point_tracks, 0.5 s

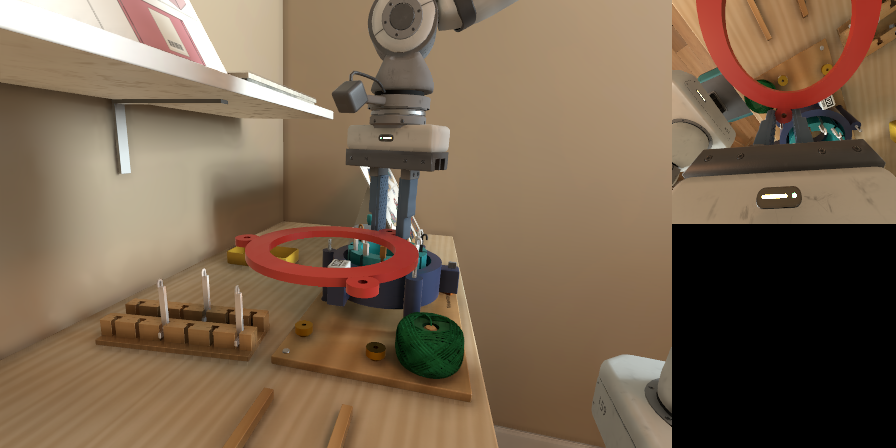R 67 4 439, -3 97 23, -79 -16 59, 23. Base. Camera 1060, 3 -98 -22
0: (396.1, 125.4, 0.412)
1: (405.6, 229.4, 0.426)
2: (374.5, 223.5, 0.452)
base: (0.000, 0.000, 0.000)

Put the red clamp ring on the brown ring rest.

0: (364.8, 163.7, 0.325)
1: (367.2, 289.6, 0.346)
2: (350.2, 284.3, 0.357)
